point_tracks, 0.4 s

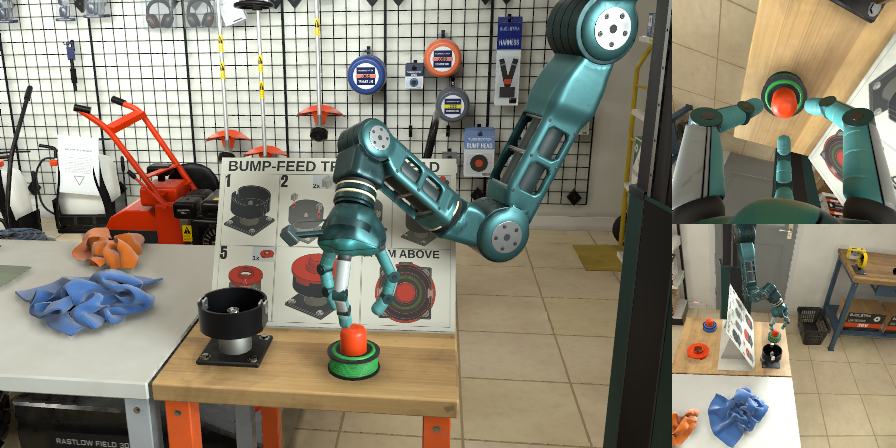R 25 124 1065, 1 96 30, 30 -29 91, 56, tips 0 -36 152, 32 18 152, -32 18 153. Base. Camera 1385, -2 -95 -30
0: (351.3, 229.3, 1.030)
1: (344.4, 317.0, 1.031)
2: (358.8, 296.8, 1.100)
3: (0.000, -0.036, 0.152)
4: (0.032, 0.018, 0.152)
5: (-0.032, 0.018, 0.153)
base: (0.000, 0.000, 0.000)

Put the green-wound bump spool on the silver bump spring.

0: (350.8, 236.1, 1.034)
1: (345.2, 323.4, 1.035)
2: (359.3, 303.0, 1.103)
3: (0.000, -0.035, 0.152)
4: (0.031, 0.018, 0.152)
5: (-0.031, 0.018, 0.153)
